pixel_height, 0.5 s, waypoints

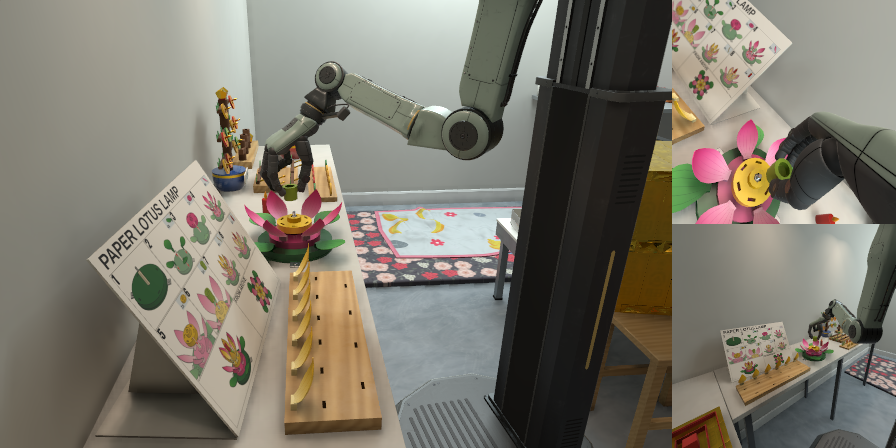R -110 369 1117, 3 100 0, -95 3 -32, 28, tips 20 31 148, 31 78 150, 8 78 150, -14 52 68. Base. Camera 517, 0 38 92, 100 0 0

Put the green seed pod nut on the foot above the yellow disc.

R293195129499488503485t501512497i499493498m500494498r500499501 B500500500
